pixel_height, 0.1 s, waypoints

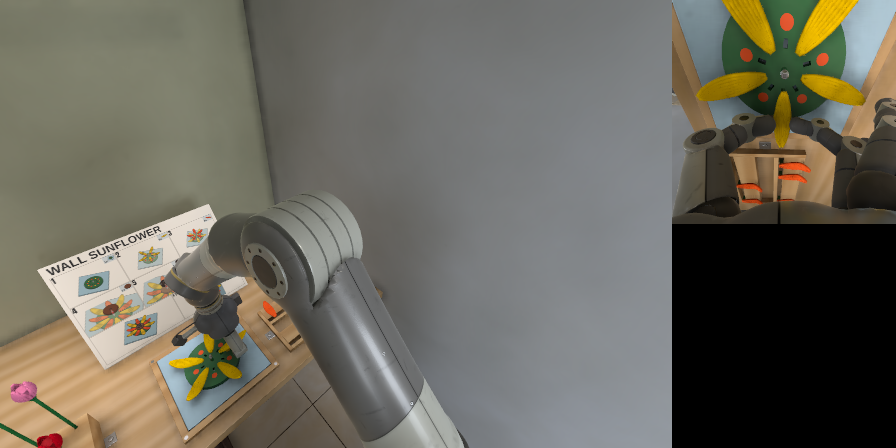R -282 711 421, 4 100 7, -70 -2 72, 16, tips 0 -23 158, 30 118 162, 0 17 161, -30 118 162. Base. Camera 751, 0 60 80, 100 0 0

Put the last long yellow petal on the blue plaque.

R232341036501500499485t500503499i500499501m500497498r500500500 B500500500
